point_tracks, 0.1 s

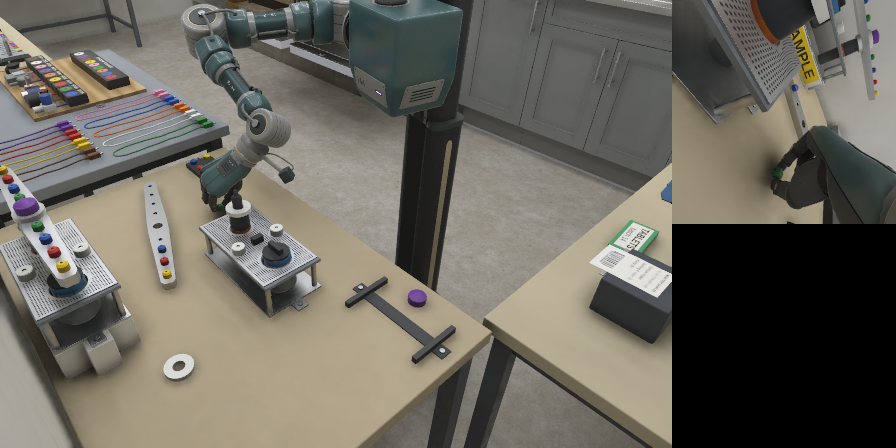R -264 -43 1122, -29 50 81, -74 42 -53, 4, tips 16 32 125, 16 58 127, 6 44 68, -10 41 60, -21 40 54. Base. Camera 1458, -1 -80 -60
0: (224.1, 172.9, 1.025)
1: (222.7, 201.8, 1.129)
2: (213.4, 206.1, 1.116)
3: (0.016, 0.032, 0.125)
4: (0.016, 0.058, 0.127)
5: (0.006, 0.044, 0.068)
6: (-0.010, 0.041, 0.060)
7: (-0.021, 0.040, 0.054)
base: (0.000, 0.000, 0.000)

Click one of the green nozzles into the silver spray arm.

0: (224.5, 173.5, 1.025)
1: (222.3, 202.7, 1.128)
2: (214.6, 206.2, 1.117)
3: (0.017, 0.039, 0.123)
4: (0.017, 0.051, 0.124)
